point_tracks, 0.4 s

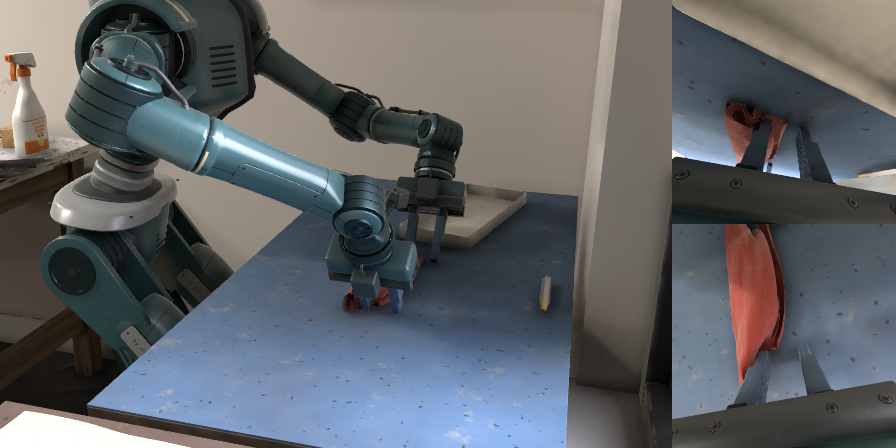R 63 107 1117, 17 61 77, 95 11 -29, 33. L 140 46 1302, -17 95 -28, 96 10 -26, 30. Base. Camera 475, 1 -95 -32
0: (368.4, 249.6, 1.024)
1: (361.8, 297.6, 1.125)
2: (398.9, 302.8, 1.109)
10: (431.8, 182.6, 1.336)
11: (436.6, 253.3, 1.296)
12: (406.1, 249.9, 1.309)
base: (0.000, 0.000, 0.000)

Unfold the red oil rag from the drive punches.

0: (356.1, 250.3, 1.030)
1: (361.4, 299.4, 1.126)
2: (376.4, 301.6, 1.120)
10: (422.8, 182.9, 1.341)
11: (418.2, 252.4, 1.305)
12: (406.0, 251.1, 1.310)
